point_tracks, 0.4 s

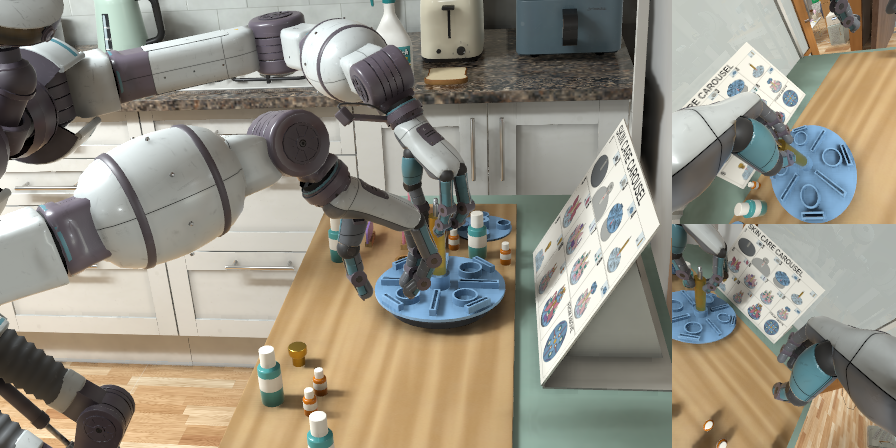R 68 79 1249, 7 90 42, 99 -13 10, 38, tips 21 29 153, 34 87 155, 9 87 155. L 164 -6 1529, 8 90 43, -74 -24 63, 14, tips 25 -40 153, 34 -74 154, 9 -75 154. Base. Camera 821, -8 -90 -42
0: (381.4, 200.3, 1.198)
1: (364.9, 285.0, 1.246)
2: (407.1, 279.2, 1.252)
3: (0.021, 0.029, 0.153)
4: (0.034, 0.087, 0.155)
5: (0.009, 0.087, 0.155)
10: (432.1, 151.3, 1.478)
11: (426.5, 217.1, 1.540)
12: (443.0, 221.9, 1.519)
13: (0.025, -0.040, 0.153)
14: (0.034, -0.074, 0.154)
15: (0.009, -0.075, 0.154)
base: (0.000, 0.000, 0.000)

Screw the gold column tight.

0: (381.3, 200.7, 1.198)
1: (364.8, 285.4, 1.246)
2: (407.0, 279.6, 1.251)
3: (0.022, 0.029, 0.153)
4: (0.034, 0.086, 0.155)
10: (431.8, 151.4, 1.478)
11: (429.8, 218.0, 1.536)
12: (439.5, 221.0, 1.523)
13: (0.021, -0.076, 0.137)
14: (0.031, -0.056, 0.147)
15: (0.008, -0.061, 0.147)
